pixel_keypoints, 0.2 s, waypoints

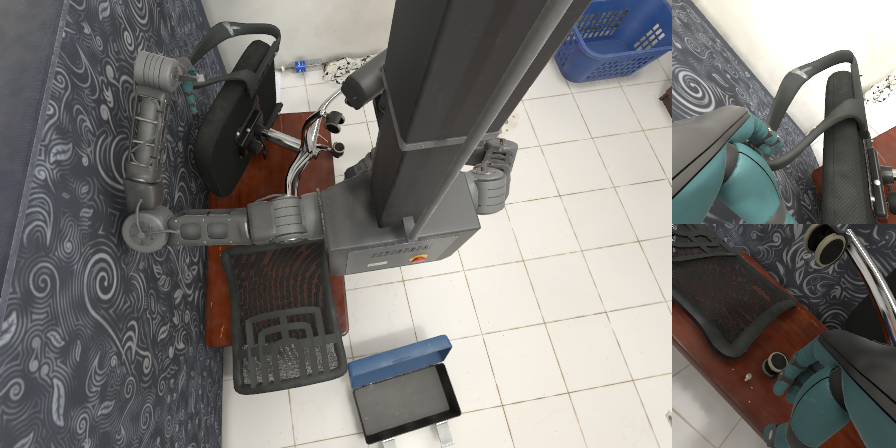R 72 -131 1425, -1 34 94, -94 31 -13, 30, tips 15 24 125, 24 69 126, 6 70 125, -10 40 66. L -388 -359 1057, -1 34 94, 16 93 -33, 96, tips 15 12 123, 21 -106 124, 4 -106 125, -13 -107 122. Base. Camera 1839, 1 -34 -94

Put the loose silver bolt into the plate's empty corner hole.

R511429508514449507504453508t500504499i500497499m500497500r500500499 L340253500358328500356276500
